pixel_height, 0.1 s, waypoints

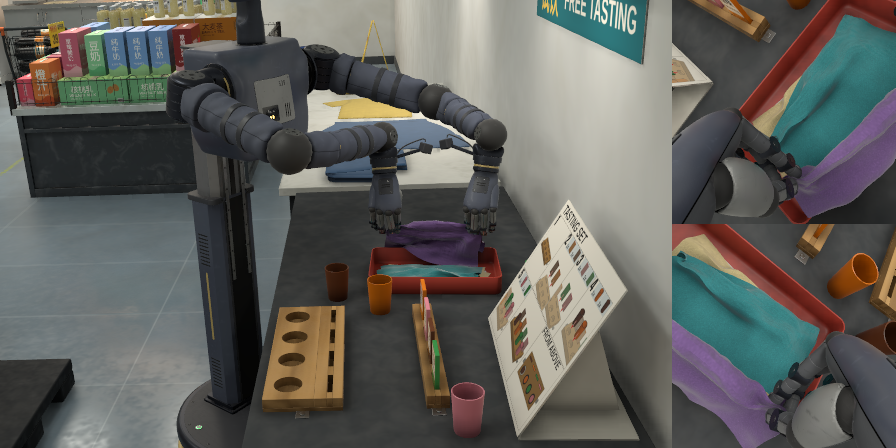R 116 683 1811, 8 93 36, -5 37 -93, 0, tips 16 36 124, 21 51 126, 6 47 117, -12 52 122, -28 54 109. L 300 673 1770, 8 93 36, 36 -36 86, 0, tips 13 -43 124, 23 -53 126, 5 -53 114, -12 -58 122, -28 -60 109. Base. Camera 785, -1 35 94, 100 4 0

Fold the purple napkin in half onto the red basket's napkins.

R394233094500496499500t501516494i499490496m499496498r500501500l500500500 L473233098500500500501t504483493i498513495m500505497r500500500l500499500 B500500500
